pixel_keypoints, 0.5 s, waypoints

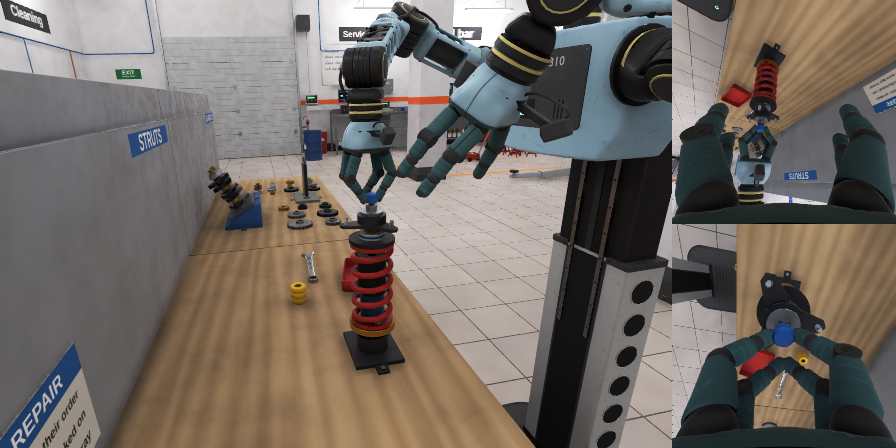R 57 -57 718, 3 95 31, -92 15 -35, 13, tips 18 -15 129, 19 15 130, -19 4 130, -19 -4 130. L 143 -71 499, -33 69 64, -73 24 -64, 112, tips 19 66 131, 19 -66 131, -19 -66 131, -19 66 131. Base. Camera 1264, -3 -95 -31

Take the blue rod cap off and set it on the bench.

R529337490534436487524437494t500533479i500454460m500458456r500542456 L663290501 B500500500
